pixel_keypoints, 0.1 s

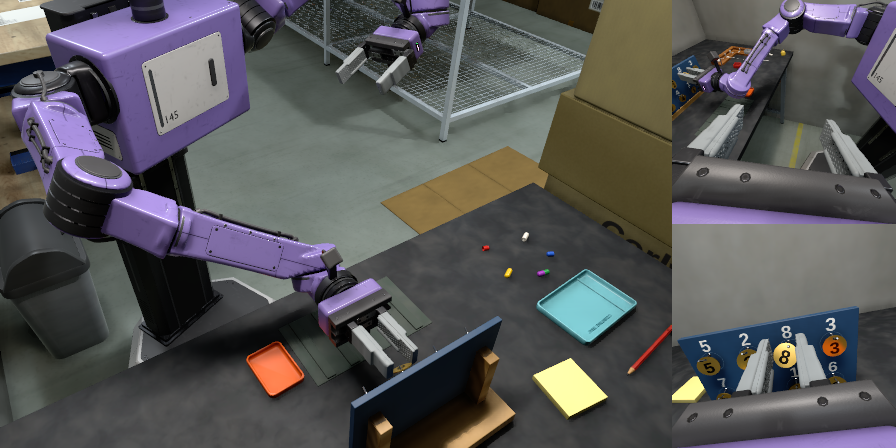R 80 175 676, 55 51 -66, -84 35 -42, 29. L 49 -267 958, -64 72 -28, -69 -36 63, 94. Camera 1554, 1 -76 -65

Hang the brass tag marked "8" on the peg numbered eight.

R510619498574691496548715499 L564223500
